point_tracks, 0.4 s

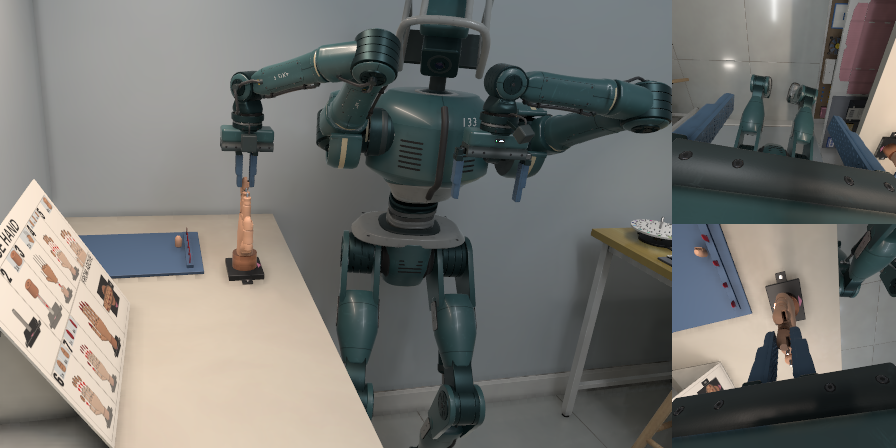R -202 -96 1292, -9 93 36, 96 -1 28, 16. L 287 -59 1109, -7 94 34, -100 -5 -8, 110. Base. Camera 586, 7 -94 -34
0: (246.3, 126.8, 1.249)
1: (236.4, 180.0, 1.287)
2: (252.4, 180.1, 1.297)
10: (495.9, 130.0, 1.068)
11: (451.9, 190.4, 1.103)
12: (518.1, 194.0, 1.114)
base: (0.000, 0.000, 0.000)

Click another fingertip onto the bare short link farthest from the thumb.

0: (246.1, 128.7, 1.250)
1: (239.9, 181.8, 1.291)
2: (248.9, 181.8, 1.296)
10: (495.4, 130.0, 1.067)
11: (451.5, 190.4, 1.103)
12: (517.7, 194.0, 1.114)
